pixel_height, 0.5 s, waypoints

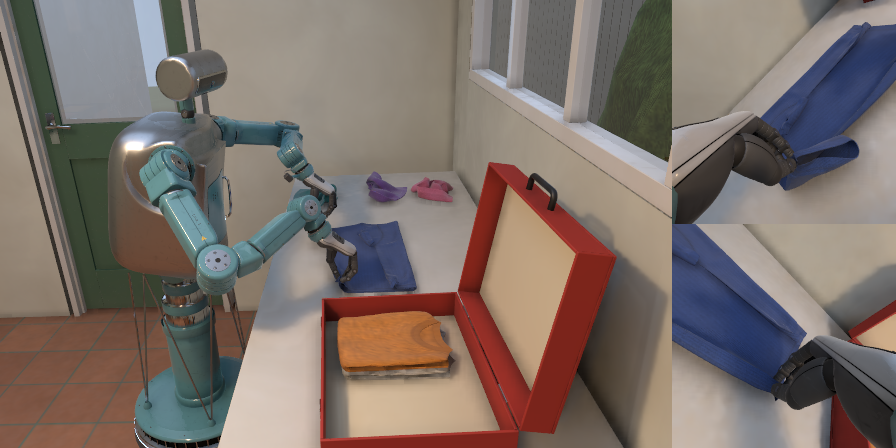R -20 705 1339, -10 100 0, 100 10 -1, 0, tips 17 42 123, 21 56 125, 4 54 123. L -73 660 1698, -6 100 0, -100 -6 1, 0, tips 17 -43 122, 22 -57 125, 4 -54 123. Base. Camera 749, -2 38 92, 100 5 0

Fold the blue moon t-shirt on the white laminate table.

R343272054500500510501t501511496i499489496m500498499 L334204117500500505500t500490496i499510496m500501499 B500500500
